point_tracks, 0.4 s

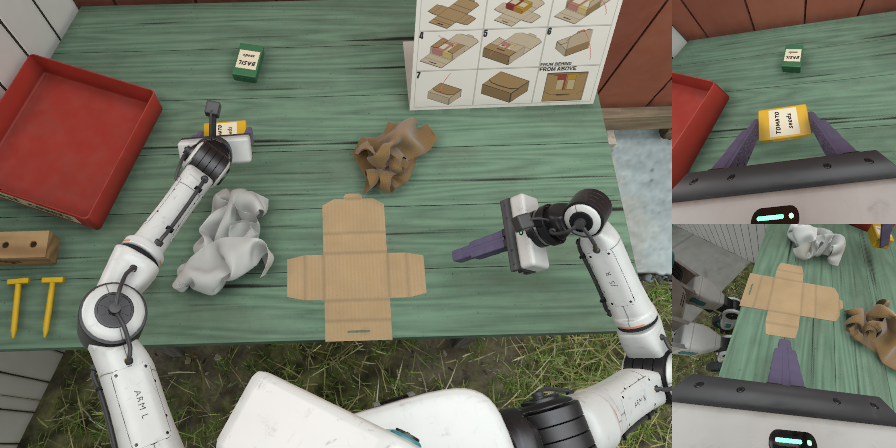R 238 60 1097, -61 30 73, -4 -94 35, 0. L -231 -185 1205, -6 -33 94, 100 -8 4, 88. Base. Camera 1144, 0 -35 -94
0: (512.9, 236.6, 1.009)
1: (460.7, 259.6, 1.094)
2: (459.4, 249.5, 1.101)
10: (217.0, 146.6, 1.092)
11: (250.4, 132.5, 1.207)
12: (198.5, 136.5, 1.203)
base: (0.000, 0.000, 0.000)

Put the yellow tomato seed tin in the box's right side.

0: (513.2, 236.4, 1.010)
1: (461.1, 259.5, 1.094)
2: (459.8, 249.5, 1.101)
10: (218.8, 144.6, 1.090)
11: (250.6, 129.6, 1.203)
12: (202.8, 132.0, 1.200)
